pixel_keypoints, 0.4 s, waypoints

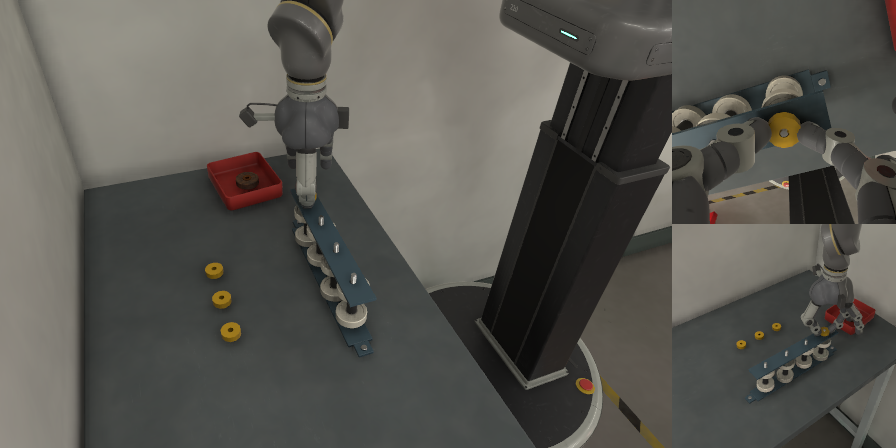R -48 -60 875, -2 77 63, -1 -63 77, 21, tips 0 -23 175, 30 95 176, 0 21 177, -30 95 176. Base. Camera 629, 2 -77 -63

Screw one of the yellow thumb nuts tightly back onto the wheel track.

R470354502472453508472440496t500508497i500500500m500487496r500500500 B500500500
